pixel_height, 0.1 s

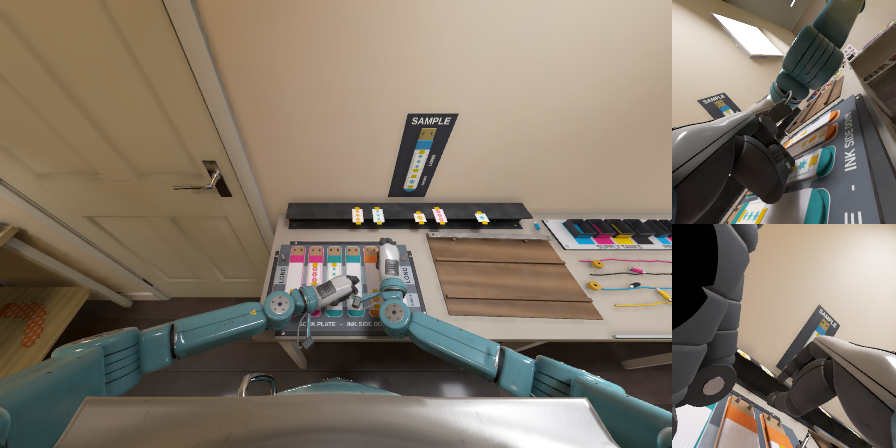R 134 564 377, 1 64 77, 13 -76 63, 9, tips 15 29 125, 15 64 126, 6 44 75. L 51 603 259, 51 81 29, -70 59 -40, 0, tips 21 -44 80, 17 -48 125, 6 -44 75. Base. Head 0 50. Camera 628, 0 77 64, 100 0 0

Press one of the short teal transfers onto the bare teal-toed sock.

R379233064500500500501t500500500i500500500m500500500 L353295025t500500500i500501500m500500500 B500500500 E500500
